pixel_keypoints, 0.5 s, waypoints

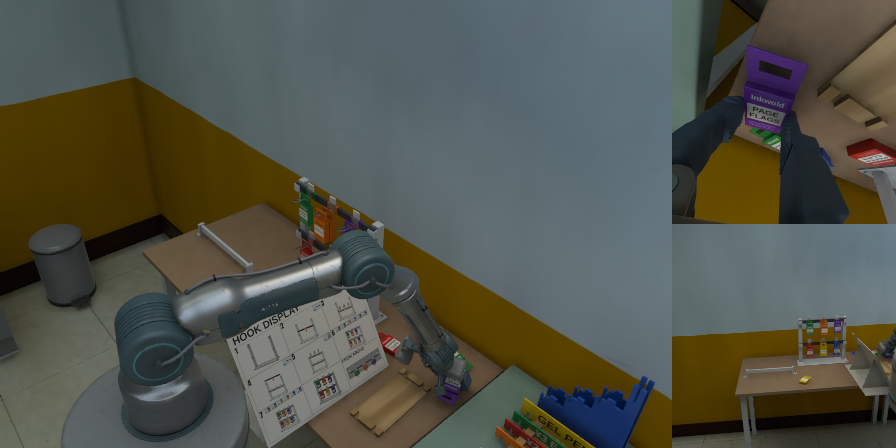R 302 419 1564, 24 49 83, -87 -26 41, 49. Base. Camera 1240, 1 -84 -55

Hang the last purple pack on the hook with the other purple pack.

R584635489595669491572672475 B500500500
